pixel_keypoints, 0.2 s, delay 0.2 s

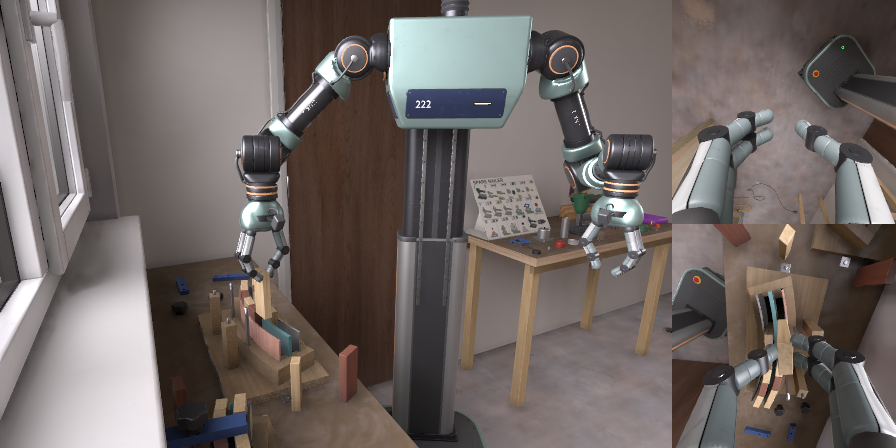R -146 96 843, -2 97 23, -80 12 -58, 11, tips 0 -14 145, 12 15 146, -12 15 146. L 568 87 873, 0 97 25, -61 -20 77, 23, tips 0 21 145, 12 -19 146, -12 -19 146. Base. Camera 1320, -1 -97 -25

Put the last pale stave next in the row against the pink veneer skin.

R428485504433570499424573507t500515493i500488496m500487495 L778477500755555503781565498t500501500i500500500m500500500
